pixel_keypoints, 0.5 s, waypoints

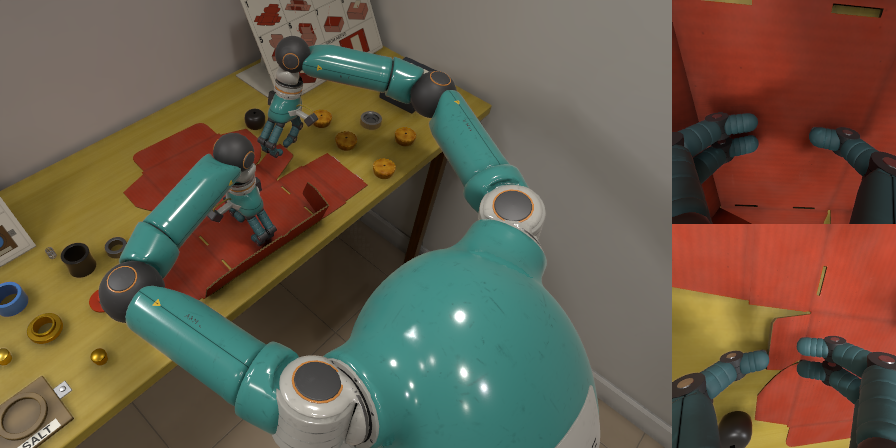R -130 -173 1205, -18 74 65, -54 48 -69, 24, tips 0 -22 130, 12 19 131, -12 19 130. L -185 11 1115, -1 59 81, -70 -58 42, 44, tips 0 31 130, 12 -30 129, -12 -31 131. Base. Camera 883, 5 -63 -78

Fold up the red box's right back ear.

R424339474425403474412410479t500505499i500500500m500500500 L408464514405500515426531510t500502503i500481508m500499502 B500500500
